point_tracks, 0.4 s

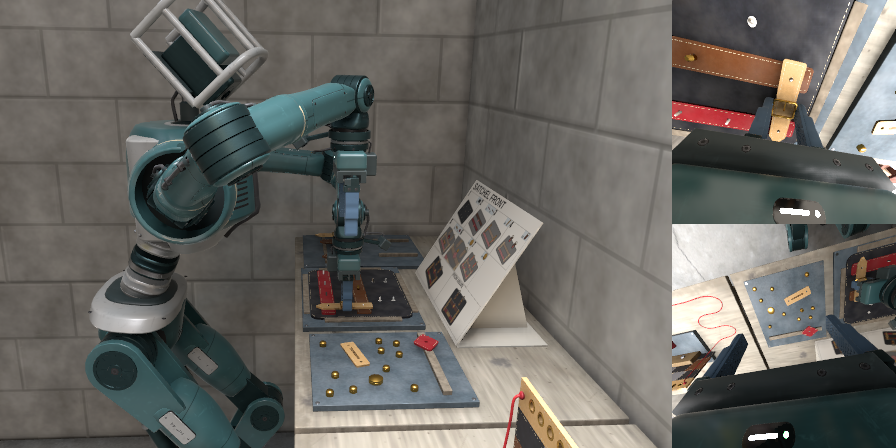R 20 -9 979, -2 96 27, -7 -27 96, 110. L 24 175 1283, -2 96 27, 5 27 -96, 31. Base. Camera 539, 2 -96 -27
0: (348.3, 148.0, 0.947)
1: (350.3, 228.2, 0.917)
2: (343.6, 208.4, 1.042)
10: (346.8, 250.3, 1.251)
11: (346.4, 305.4, 1.259)
12: (344.9, 296.3, 1.308)
base: (0.000, 0.000, 0.000)

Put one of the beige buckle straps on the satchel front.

0: (348.3, 148.0, 0.947)
1: (350.4, 228.2, 0.917)
2: (343.7, 208.4, 1.042)
10: (346.7, 251.6, 1.252)
11: (346.5, 307.9, 1.254)
12: (344.6, 296.5, 1.315)
